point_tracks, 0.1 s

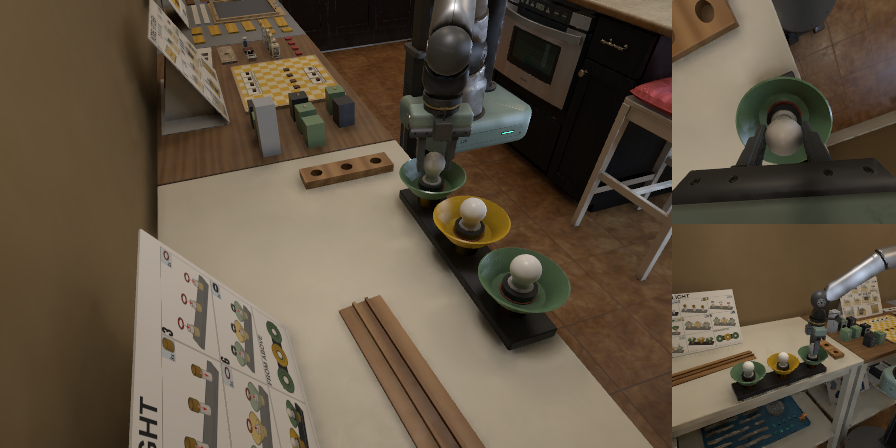R 195 -120 878, 3 76 65, 100 -1 -4, 43. Base. Camera 1424, -3 -76 -65
0: (440.0, 107.5, 0.800)
1: (416.8, 163.5, 0.879)
2: (448.6, 163.0, 0.877)
base: (0.000, 0.000, 0.000)

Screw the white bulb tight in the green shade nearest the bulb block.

0: (440.0, 107.4, 0.800)
1: (419.2, 160.1, 0.889)
2: (447.4, 166.7, 0.867)
